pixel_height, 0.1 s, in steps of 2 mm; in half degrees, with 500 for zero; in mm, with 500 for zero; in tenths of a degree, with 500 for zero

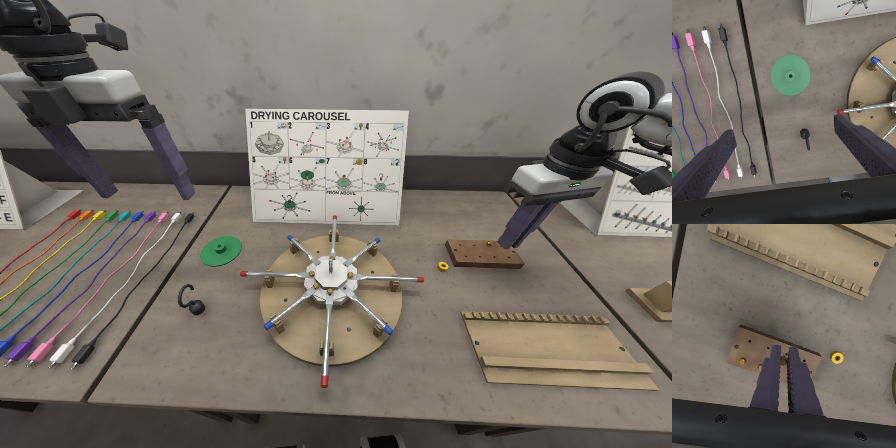R 359 340 313, 0 100 0, -98 1 -18, 9. L -321 216 316, 0 100 0, 100 0 -4, 128. Base. Camera 1224, 0 68 73, 100 0 0

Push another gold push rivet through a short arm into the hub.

R492244442499491501491
